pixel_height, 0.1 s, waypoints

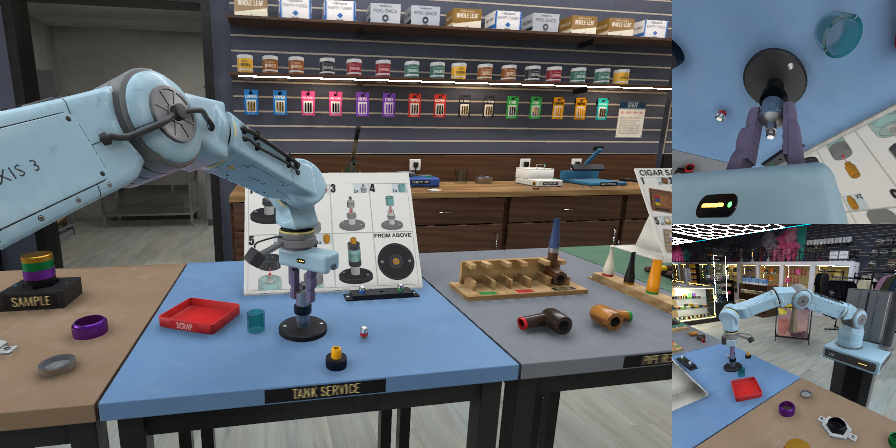R -70 275 701, -1 100 0, -85 -1 53, 24. Camera 348, 0 20 98, 100 -1 0

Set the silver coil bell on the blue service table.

R295292073501445500493
